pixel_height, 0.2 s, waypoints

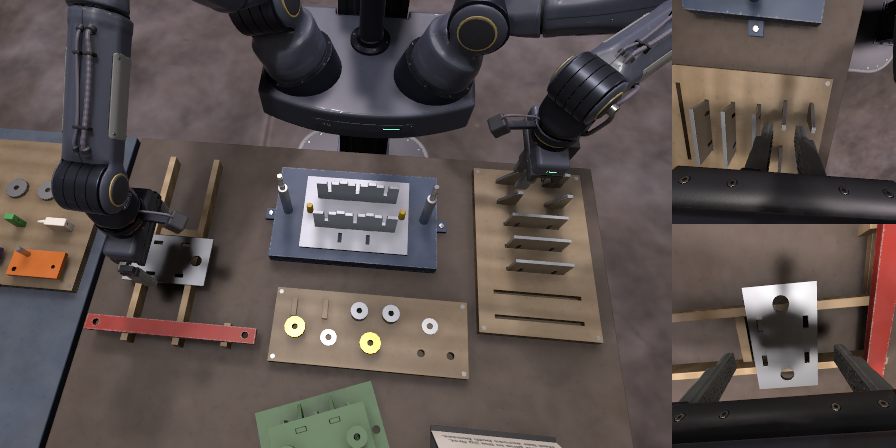R -320 732 280, 0 100 0, -9 0 -100, 108. L 311 691 396, 0 100 0, 9 0 100, 23. Base. Camera 801, -1 91 40, 100 2 0

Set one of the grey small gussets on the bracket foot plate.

R157248069 L522181087500500499500 B500500500
